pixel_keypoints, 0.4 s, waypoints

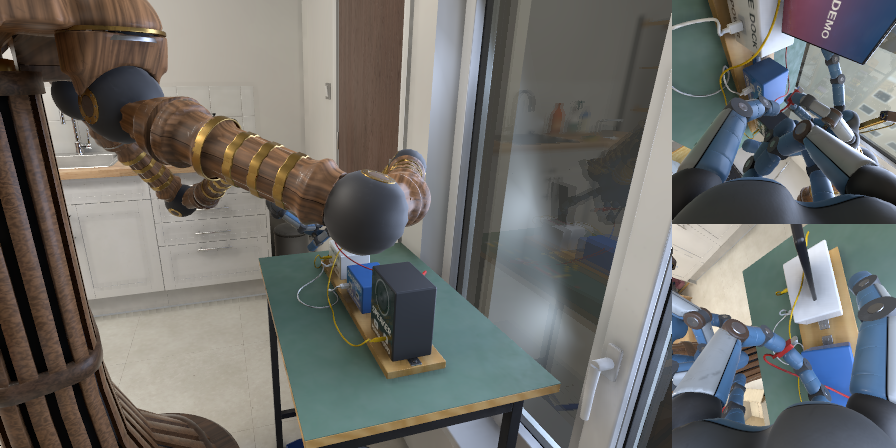R 30 36 1118, -45 57 69, 48 81 -35, 3, tips 0 -11 162, 116 0 177, 0 11 161, -116 0 177. L -26 9 1103, 79 62 1, 42 -54 73, 0, tips 0 -32 117, 22 1 179, 0 7 153, -22 1 179. Base. Camera 1369, 0 -94 -33

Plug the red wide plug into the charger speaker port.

R533479500509515499511522501t500505496i500500500m500493495r500500500 L458464498t500498504i500500500m500509493r499500501 B500500500
